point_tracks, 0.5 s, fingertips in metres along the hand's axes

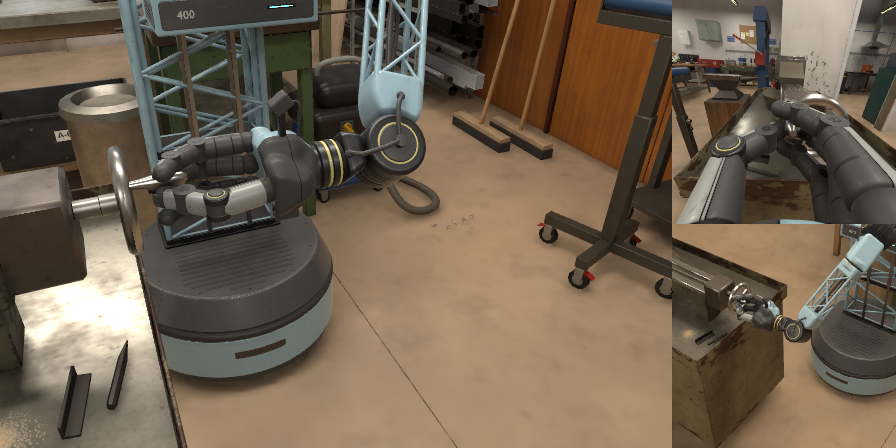R -191 -36 660, -93 21 -31, -38 -49 79, 3, tips 0 -7 173, 30 -7 172, 0 19 178, -30 -1 175. Camera 1223, 0 -85 -53
0: (269.8, 173.2, 0.698)
1: (171.5, 196.7, 0.651)
2: (168.6, 187.8, 0.669)
3 thumb: (0.000, -0.007, 0.173)
4 index: (0.030, -0.007, 0.172)
5 middle: (0.000, 0.019, 0.178)
6 ring: (-0.030, -0.001, 0.175)

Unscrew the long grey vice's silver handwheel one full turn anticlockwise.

0: (272.4, 223.0, 0.743)
1: (180.7, 247.9, 0.697)
2: (177.9, 239.6, 0.712)
3 thumb: (0.000, -0.001, 0.171)
4 index: (0.030, 0.006, 0.178)
5 middle: (0.000, 0.003, 0.172)
6 ring: (-0.030, -0.002, 0.174)
